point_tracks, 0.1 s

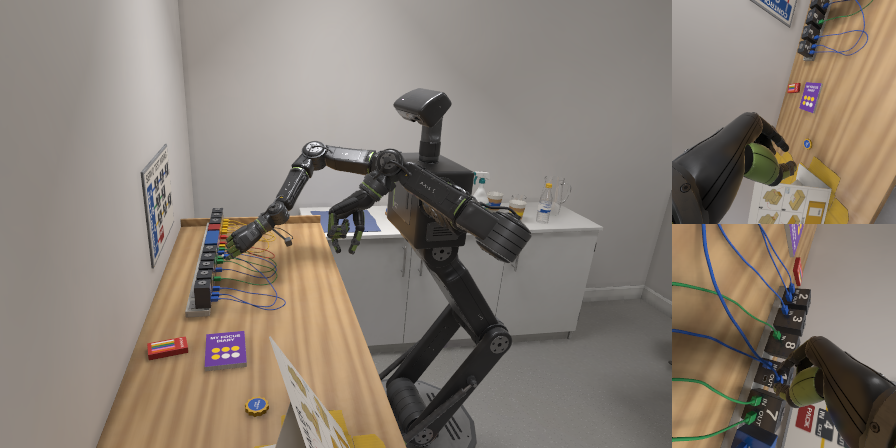R -368 108 1654, -75 49 44, -29 36 -89, 1, tips 14 35 124, 19 57 126, 7 45 63, -10 43 56, -22 42 50. L 20 56 1131, -6 99 -10, 96 3 -26, 8, tips 16 -30 125, 15 -62 126, 6 -43 74, -10 -40 66, -21 -39 59. Base. Camera 781, 3 -94 -35
0: (252.0, 237.7, 1.601)
1: (230.1, 252.9, 1.664)
2: (227.1, 255.4, 1.645)
3: (0.014, 0.035, 0.124)
4: (0.019, 0.057, 0.126)
5: (0.007, 0.045, 0.063)
6: (-0.010, 0.043, 0.056)
7: (-0.022, 0.042, 0.050)
10: (346.6, 196.7, 1.143)
11: (349.3, 247.1, 1.128)
12: (338.0, 246.5, 1.135)
13: (0.016, -0.030, 0.125)
14: (0.015, -0.062, 0.126)
15: (0.006, -0.043, 0.074)
16: (-0.010, -0.040, 0.066)
17: (-0.021, -0.039, 0.059)
base: (0.000, 0.000, 0.000)

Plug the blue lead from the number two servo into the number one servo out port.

0: (253.1, 235.5, 1.615)
1: (229.3, 252.8, 1.665)
2: (227.4, 255.3, 1.646)
3: (0.018, 0.057, 0.116)
4: (0.020, 0.034, 0.116)
5: (0.006, 0.045, 0.063)
6: (-0.011, 0.043, 0.056)
7: (-0.021, 0.041, 0.051)
10: (346.6, 196.6, 1.143)
11: (349.5, 247.0, 1.128)
12: (338.0, 246.4, 1.135)
13: (0.015, -0.030, 0.125)
14: (0.016, -0.062, 0.126)
15: (0.006, -0.044, 0.073)
